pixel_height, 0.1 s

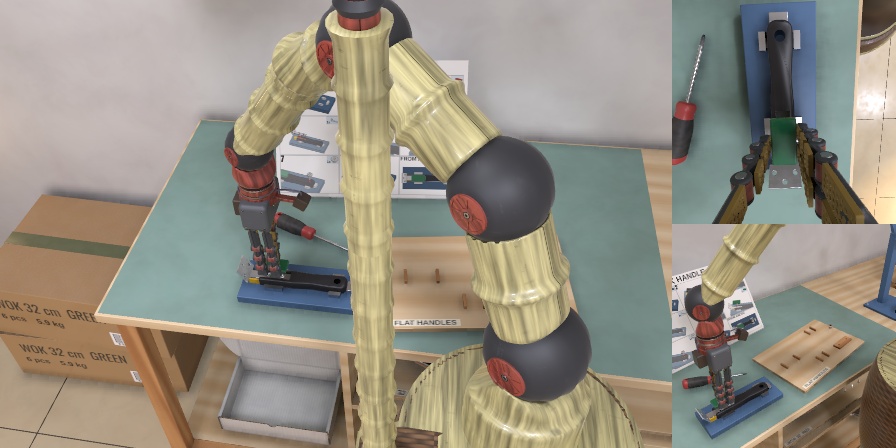R -185 995 930, 1 100 0, -18 0 -98, 30. Camera 1080, -4 70 72, 100 6 0

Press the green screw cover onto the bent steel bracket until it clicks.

R270261075500500501470
